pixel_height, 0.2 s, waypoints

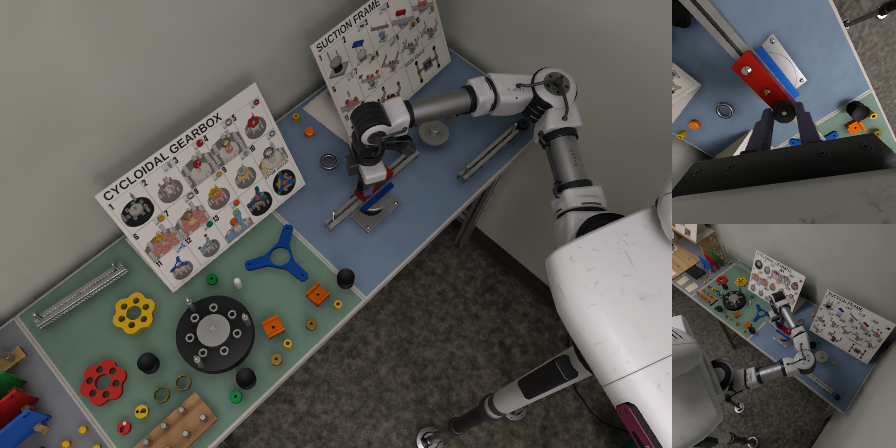R 78 1077 648, 1 100 0, 31 0 -95, 31. Base. Camera 1227, 1 89 45, 100 -1 0

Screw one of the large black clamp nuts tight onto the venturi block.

R363183149501558501469 B500500500
